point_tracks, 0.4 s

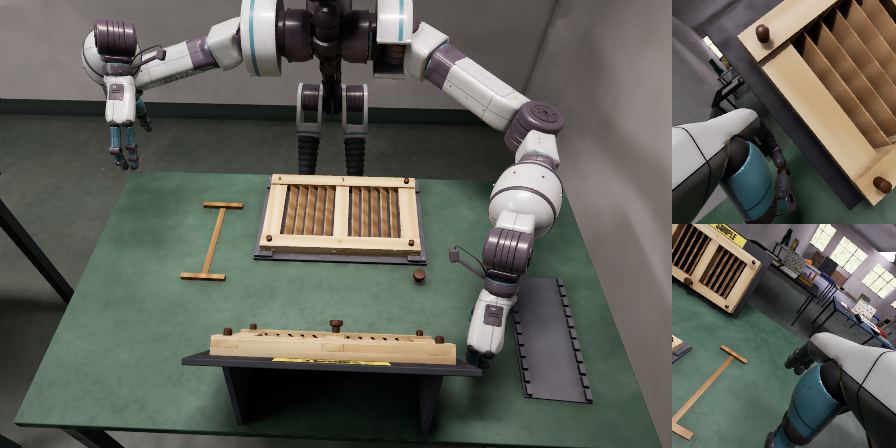R -500 -202 1188, 0 65 76, -4 76 -65, 119, tips 21 -14 152, 30 130 154, 6 130 155. L 291 285 1005, -1 69 72, 22 -71 68, 3, tips 24 -41 133, 27 -71 135, 9 -56 79. Base. Camera 1055, 0 -65 -76
0: (121.8, 103.5, 1.096)
1: (146.4, 126.1, 1.233)
2: (129.2, 161.8, 1.143)
3: (0.021, -0.014, 0.152)
4: (0.030, 0.130, 0.154)
5: (0.006, 0.130, 0.155)
10: (483.5, 325.9, 0.918)
11: (470.4, 350.8, 1.013)
12: (470.2, 360.3, 0.997)
13: (0.024, -0.041, 0.133)
14: (0.027, -0.071, 0.135)
15: (0.009, -0.056, 0.079)
base: (0.000, 0.000, 0.000)

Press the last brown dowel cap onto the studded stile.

3: (0.021, -0.013, 0.152)
10: (483.3, 326.0, 0.917)
11: (470.1, 351.6, 1.011)
12: (469.9, 359.9, 0.998)
13: (0.025, -0.047, 0.131)
14: (0.028, -0.066, 0.133)
